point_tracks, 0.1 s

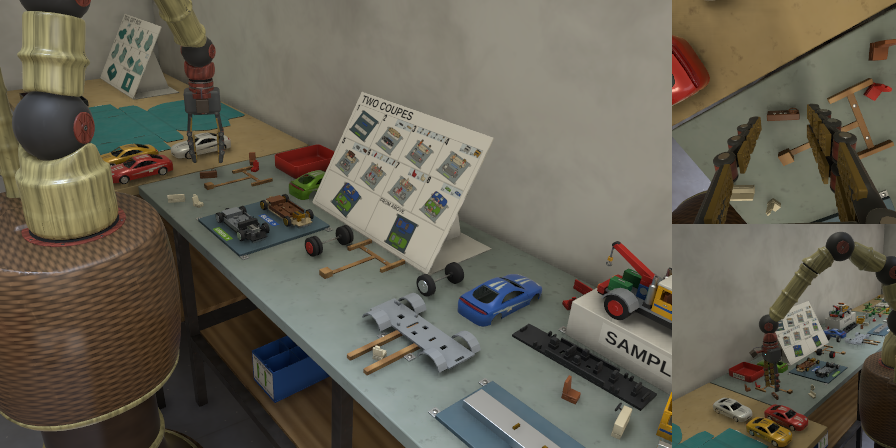R -352 -191 1643, -1 89 45, 98 -7 17, 55. Base. Camera 647, 1 -89 -46
0: (202.5, 110.3, 1.589)
1: (192.2, 153.9, 1.636)
2: (220.3, 152.5, 1.649)
base: (0.000, 0.000, 0.000)

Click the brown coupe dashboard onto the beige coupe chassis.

0: (202.3, 115.2, 1.595)
1: (192.5, 158.5, 1.643)
2: (220.5, 156.7, 1.657)
